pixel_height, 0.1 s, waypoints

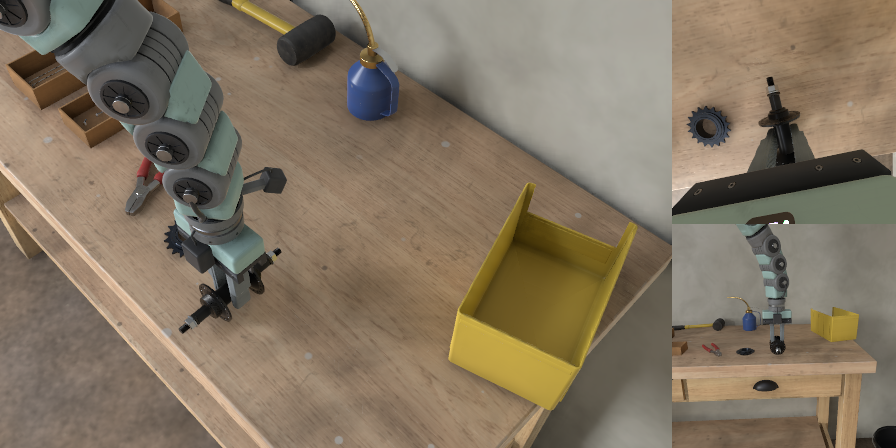R -138 825 526, 1 100 0, 73 0 -69, 24. Base. Camera 867, 0 79 61, 100 0 0

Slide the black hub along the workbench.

R227292042500501501476 B500499500
